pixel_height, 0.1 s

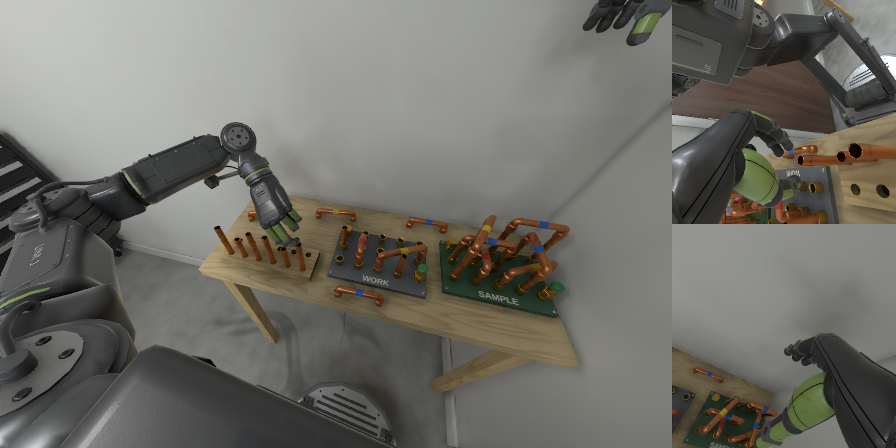R 341 37 362, 0 100 -1, 36 0 93, 96, tips 15 -12 123, 21 106 124, 4 106 125, -13 107 122, -28 104 102. L -105 405 342, 45 89 5, -19 4 98, 31, tips 15 -24 124, 24 -69 125, 6 -69 125, -10 -40 66, -21 -40 60. Base. Camera 559, 0 74 68, 100 0 0

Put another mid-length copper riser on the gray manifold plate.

R616024522 L282238128502515495501t500501500i500500500m500499500r500500500l500500500 B500500500
